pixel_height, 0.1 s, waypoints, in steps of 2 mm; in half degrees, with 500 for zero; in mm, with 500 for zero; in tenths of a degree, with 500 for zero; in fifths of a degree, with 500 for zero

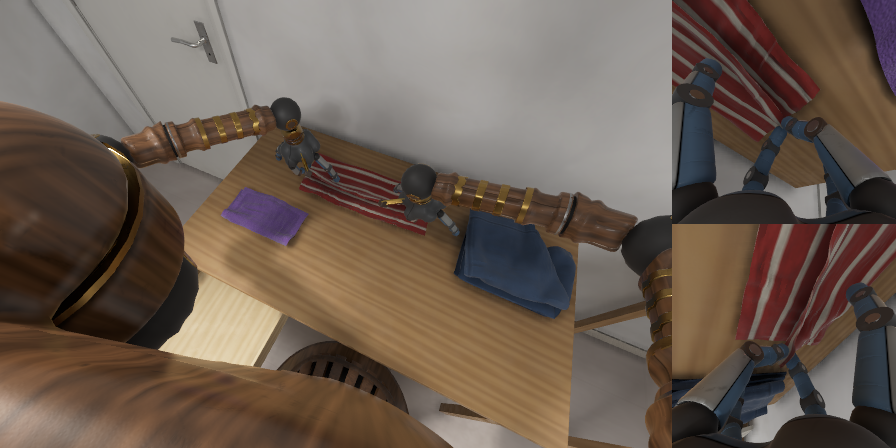R 285 765 507, 33 89 32, 63 -46 62, 0, tips 0 -4 176, 116 0 177, 0 10 180, -115 0 177. L -104 768 690, 10 97 22, -42 24 -88, 0, tips 0 8 180, 116 0 177, -3 -10 180, -115 0 177. Base. Head 26 59. Camera 1594, 0 86 51, 100 0 0

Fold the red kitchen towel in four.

R423212412503502497500t500529476i501500500m500450454r499500499 L304170412500500500500t500463470i500500500m502550453r500500500 B500500500 E500500
